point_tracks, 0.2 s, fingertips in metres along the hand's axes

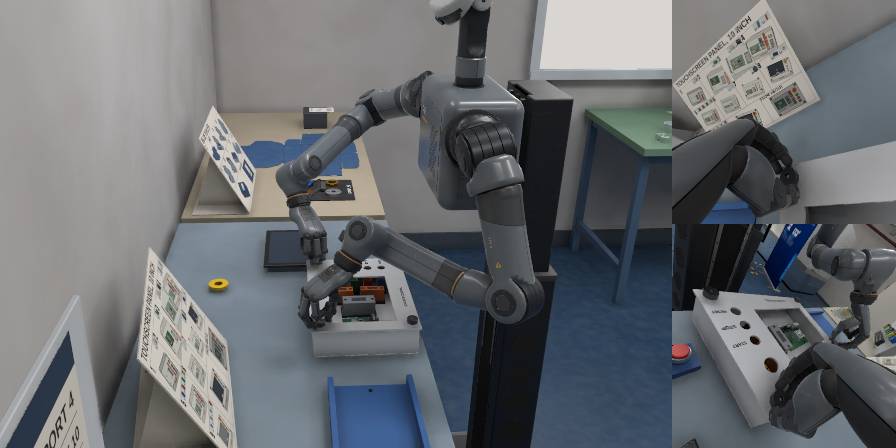R -59 86 1851, -3 91 41, 46 38 -81, 20, tips 17 29 124, 25 66 125, 6 64 125, -13 40 66. L -36 212 1567, 1 91 42, 89 -20 41, 23, tips 17 -27 123, 25 -67 124, 6 -66 124, -13 -40 66. Base. Camera 928, 1 -91 -41
0: (313.7, 213.8, 1.802)
1: (309.6, 252.3, 1.868)
2: (316.2, 258.6, 1.835)
3 thumb: (0.017, 0.029, 0.124)
4 index: (0.025, 0.066, 0.125)
5 middle: (0.006, 0.064, 0.125)
6 ring: (-0.013, 0.040, 0.066)
10: (318.1, 270.5, 1.517)
11: (327.5, 315.1, 1.576)
12: (310.2, 320.0, 1.559)
13 thumb: (0.017, -0.027, 0.123)
14 index: (0.025, -0.067, 0.124)
15 middle: (0.006, -0.066, 0.124)
16 ring: (-0.013, -0.040, 0.066)
base: (0.000, 0.000, 0.000)

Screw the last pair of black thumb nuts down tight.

0: (313.0, 214.0, 1.801)
1: (307.1, 253.8, 1.860)
2: (318.9, 257.6, 1.841)
3 thumb: (0.017, 0.028, 0.124)
4 index: (0.025, 0.064, 0.125)
5 middle: (0.006, 0.063, 0.125)
6 ring: (-0.013, 0.040, 0.067)
10: (318.6, 270.6, 1.519)
11: (324.5, 313.6, 1.585)
12: (313.7, 322.0, 1.553)
13 thumb: (0.017, -0.025, 0.123)
14 index: (0.025, -0.063, 0.124)
15 middle: (0.006, -0.062, 0.124)
16 ring: (-0.013, -0.041, 0.066)
